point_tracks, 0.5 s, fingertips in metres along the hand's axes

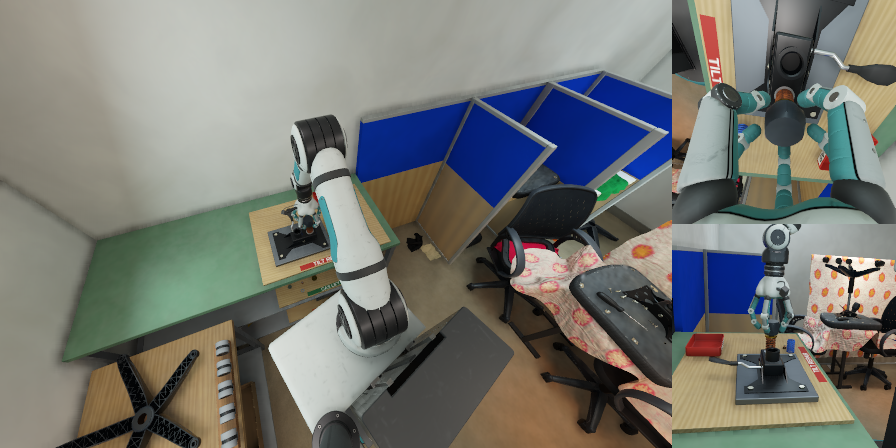R -130 -17 1055, 0 60 80, 39 -74 55, 63, tips 0 -39 146, 37 -12 147, 23 32 147, -23 32 146, -38 -12 147. Base. Camera 1813, 0 -60 -80
0: (304.6, 202.4, 0.959)
1: (303.2, 226.0, 1.033)
2: (311.4, 213.2, 1.078)
3 thumb: (0.000, -0.039, 0.146)
4 index: (0.037, -0.012, 0.147)
5 middle: (0.023, 0.032, 0.147)
6 ring: (-0.023, 0.032, 0.146)
7 little: (-0.038, -0.012, 0.147)
base: (0.000, 0.000, 0.000)

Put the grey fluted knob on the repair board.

0: (304.5, 202.4, 0.960)
1: (298.5, 220.5, 1.053)
2: (316.1, 218.8, 1.058)
4 index: (0.036, -0.011, 0.146)
6 ring: (-0.024, 0.033, 0.146)
